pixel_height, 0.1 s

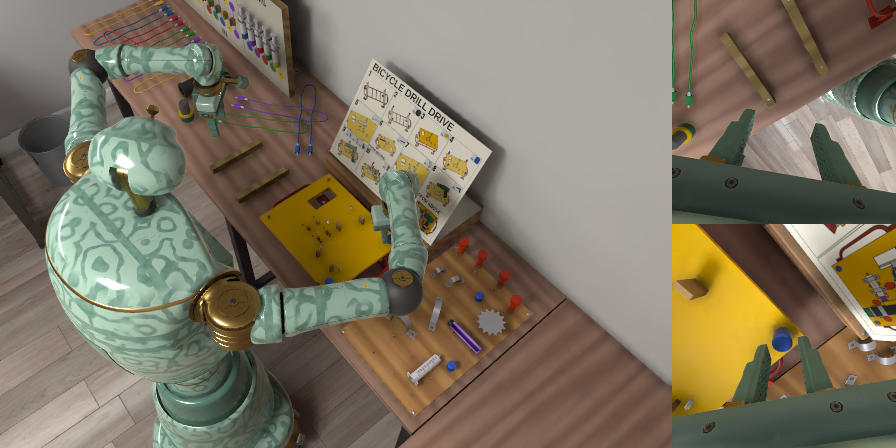R 141 1244 804, 0 100 0, 99 0 15, 30. L -316 1122 1089, 0 100 0, -12 0 -99, 60. Base. Camera 1349, 0 83 56, 100 0 0

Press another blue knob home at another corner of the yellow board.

R395249111500500500500 L217122227 B500500500
